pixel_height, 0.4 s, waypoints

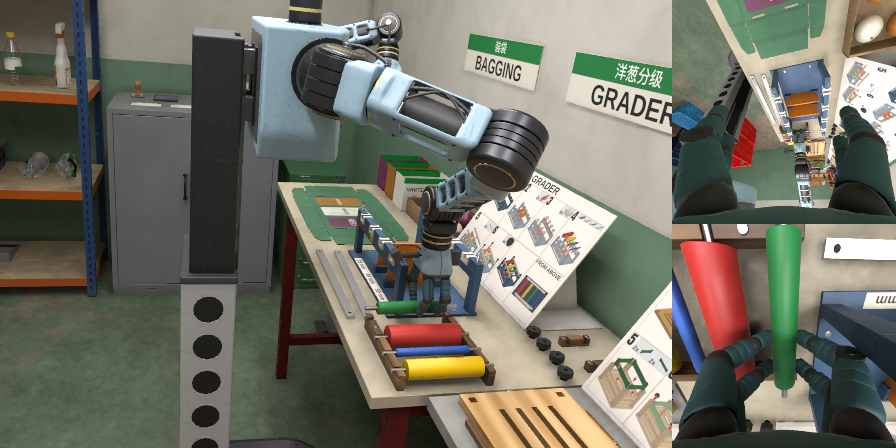R 237 562 1082, 0 100 0, -22 0 98, 19, tips 19 -17 130, 19 18 130, -19 18 131, -19 -17 130. L 149 260 1579, 0 92 -39, 100 0 -1, 112, tips 19 66 131, 19 -66 131, -19 -66 131, -19 66 131. Base. Camera 620, 3 35 94, 100 -10 0

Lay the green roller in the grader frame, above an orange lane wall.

R432259155500500500485t500525488i500464478m500463477r500536478 L382110360 B500500500
